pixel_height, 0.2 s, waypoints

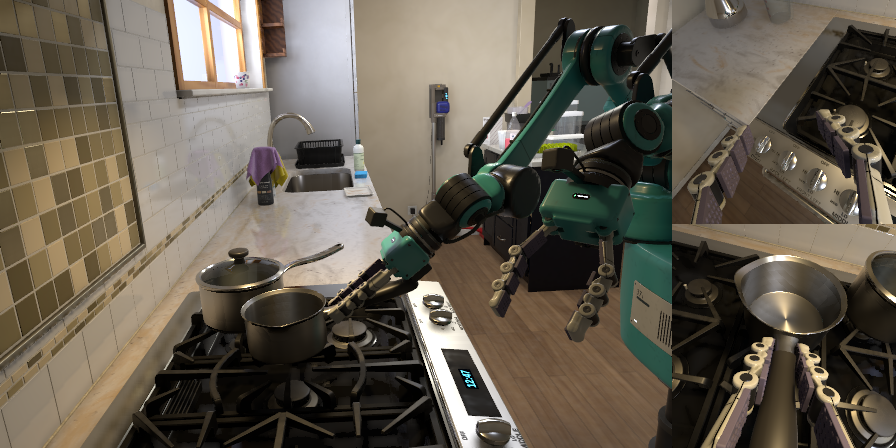R -11 343 741, -77 64 0, 0 0 100, 23. L 201 240 482, -57 65 -51, -67 0 74, 71. Camera 497, -1 27 96, 100 6 0

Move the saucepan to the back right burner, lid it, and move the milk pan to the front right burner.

R348298156500500502477 L537310257500500500500
